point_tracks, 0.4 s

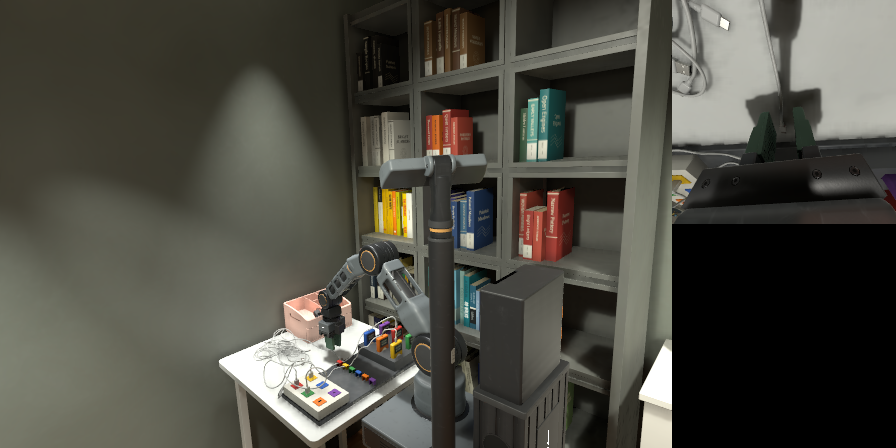R -10 460 1465, 6 98 18, 67 -18 72, 24. Base. Camera 762, -6 -98 -18
0: (330.5, 313.6, 1.443)
1: (328.5, 345.3, 1.449)
2: (336.3, 340.6, 1.481)
base: (0.000, 0.000, 0.000)

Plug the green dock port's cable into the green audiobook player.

0: (331.6, 315.2, 1.434)
1: (329.6, 347.0, 1.440)
2: (337.6, 342.4, 1.472)
base: (0.000, 0.000, 0.001)
